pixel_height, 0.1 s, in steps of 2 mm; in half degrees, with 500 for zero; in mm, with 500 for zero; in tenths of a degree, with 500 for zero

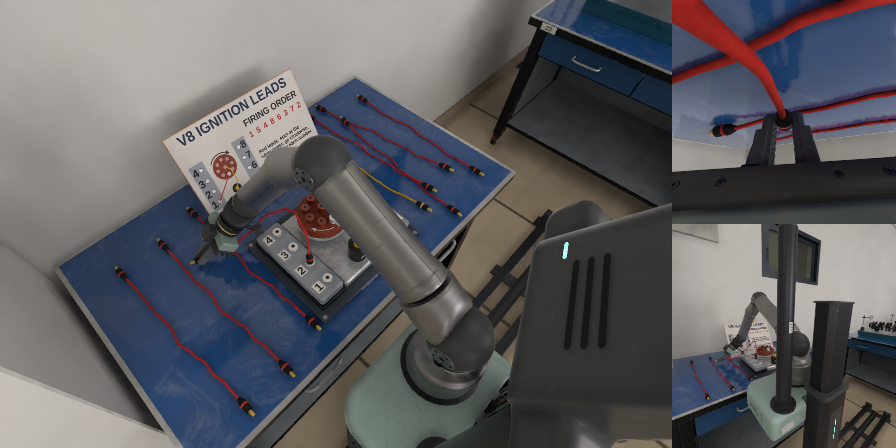R -357 934 536, -65 71 -29, 42 1 -91, 15. Base. Camera 1768, 0 82 57, 100 0 0

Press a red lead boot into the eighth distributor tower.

R204245438502505491485 B500500500
